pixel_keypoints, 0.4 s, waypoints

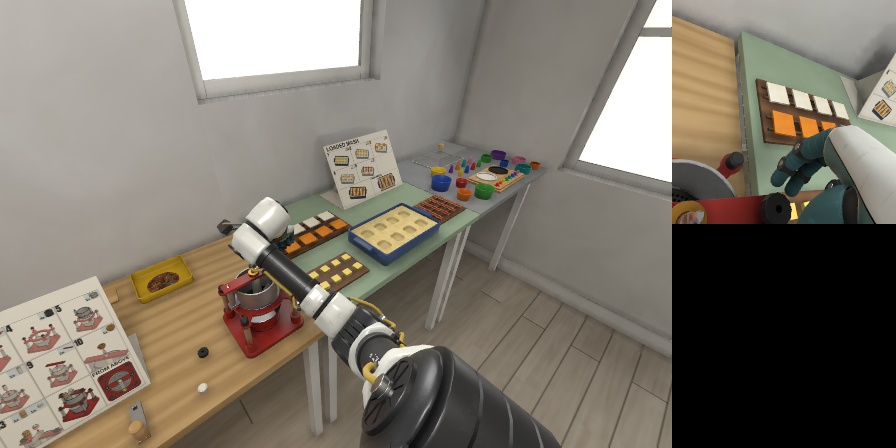R -166 92 810, 1 83 56, -12 -56 82, 34, tips 15 22 124, 24 71 125, 6 71 125, -10 40 63, -21 39 58. Base. Camera 746, 0 -83 -56

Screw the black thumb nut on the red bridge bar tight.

R434494496445552511433544482t500503500i500495500m500495500r500500502l500500502 B500500500
